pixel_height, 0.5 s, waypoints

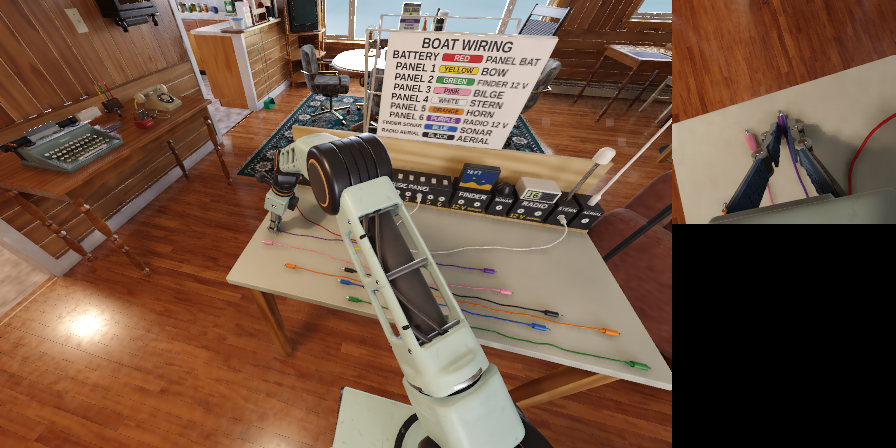R -210 611 586, -31 94 10, 28 0 96, 13. Base. Camera 637, 0 72 70, 100 0 0

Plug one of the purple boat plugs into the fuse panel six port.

R288208086501519500495 B500500500
